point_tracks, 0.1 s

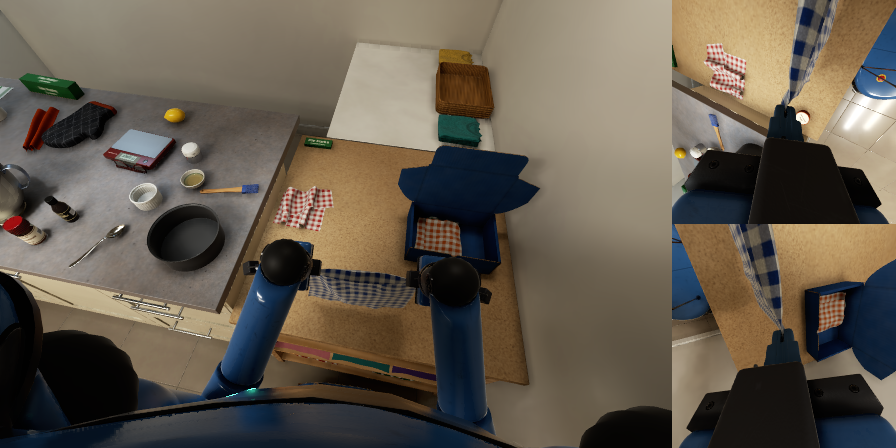R 192 132 682, 5 19 98, 11 -98 18, 2. L -73 103 700, 5 19 98, -11 98 -18, 2. Base. Head 7 56. Camera 938, 0 -56 -83
0: (433.3, 280.2, 0.564)
1: (418.4, 285.1, 0.680)
2: (419.0, 275.3, 0.684)
10: (295.2, 264.0, 0.582)
11: (303.5, 271.3, 0.698)
12: (304.8, 262.0, 0.702)
base: (0.000, 0.000, 0.000)
head: (0.120, 0.979)

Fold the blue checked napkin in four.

0: (433.3, 280.2, 0.564)
1: (418.3, 285.7, 0.679)
2: (419.0, 274.7, 0.684)
10: (295.1, 264.1, 0.582)
11: (303.6, 270.9, 0.698)
12: (304.7, 262.4, 0.702)
